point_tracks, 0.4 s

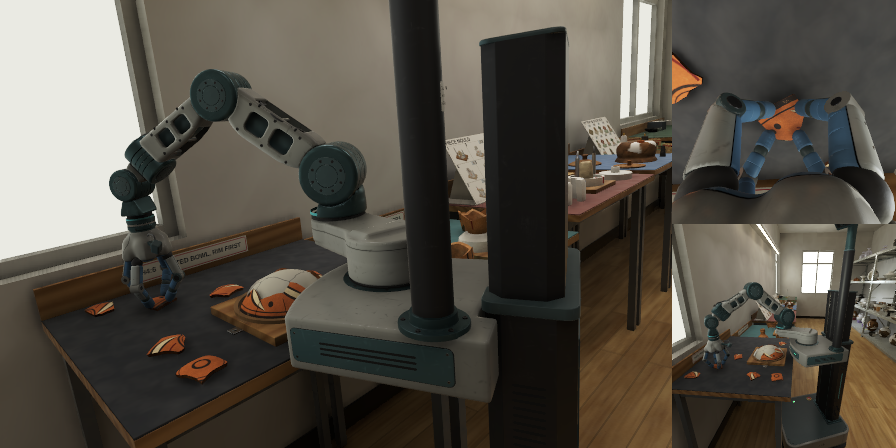R -411 164 1050, 11 96 24, -98 7 18, 41, tips 0 -29 156, 33 0 156, 0 31 156, -31 0 157. Base. Camera 371, -11 -97 -22
0: (145.4, 244.6, 1.022)
1: (168.3, 293.8, 1.045)
2: (144.3, 294.8, 1.056)
3: (0.000, -0.029, 0.156)
4: (0.033, 0.000, 0.156)
5: (0.000, 0.031, 0.156)
6: (-0.031, 0.000, 0.157)
base: (0.000, 0.000, 0.000)

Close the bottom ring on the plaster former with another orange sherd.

0: (142.5, 229.4, 1.014)
1: (162.6, 279.5, 1.039)
2: (144.4, 280.4, 1.047)
3: (0.000, -0.021, 0.153)
4: (0.018, 0.000, 0.150)
5: (0.000, 0.017, 0.150)
6: (-0.015, 0.000, 0.150)
